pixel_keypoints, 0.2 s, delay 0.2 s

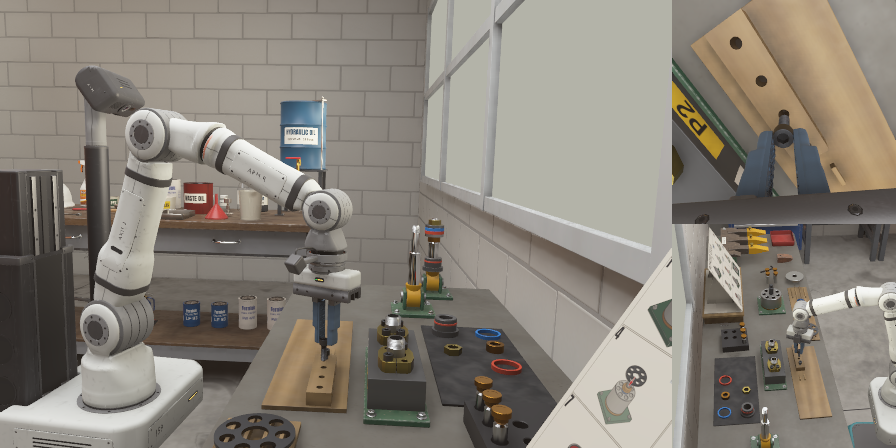R -17 198 911, -2 99 13, -86 -8 50, 15. Base. Camera 397, 2 -99 -13

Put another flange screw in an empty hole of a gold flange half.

R503518484511620493494619476 B500500500
